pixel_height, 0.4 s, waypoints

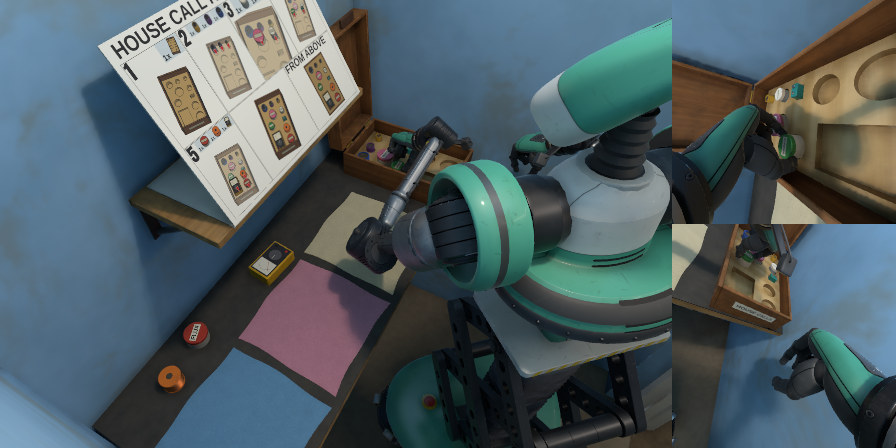R 458 792 850, 12 99 8, -56 0 83, 11, tips 15 28 125, 15 66 126, 6 43 74, -10 40 66, -21 39 60. L 155 851 948, -37 93 -5, 18 1 -98, 21, tips 15 -22 124, 16 -71 125, 6 -44 63, -10 -42 56, -22 -42 51. Base. Camera 912, -2 76 65, 100 3 0

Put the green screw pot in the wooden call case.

R522171120500500500501t500500500i501498500m500500499r500500499l500500500 L398167053500500500485t501483496i502517496m500500500r500501501l500500500 B500500500
